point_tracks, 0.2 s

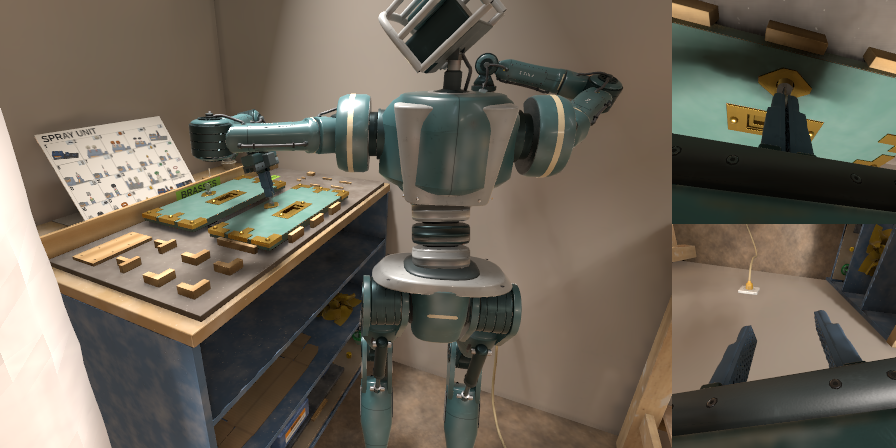R 430 -261 1215, 1 92 38, -99 -4 12, 60. L -198 -94 1187, 23 94 27, 46 -35 82, 1. Base. Camera 461, -1 -92 -39
0: (481.5, 96.0, 1.168)
1: (490.0, 137.3, 1.210)
2: (462.7, 137.0, 1.219)
10: (257.1, 151.6, 1.155)
11: (270.4, 190.3, 1.196)
12: (266.2, 192.3, 1.179)
base: (0.000, 0.000, 0.000)

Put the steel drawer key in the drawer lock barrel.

0: (481.6, 96.1, 1.169)
1: (490.1, 137.4, 1.210)
2: (462.8, 137.1, 1.219)
10: (257.1, 151.6, 1.155)
11: (270.3, 190.4, 1.196)
12: (266.3, 192.2, 1.179)
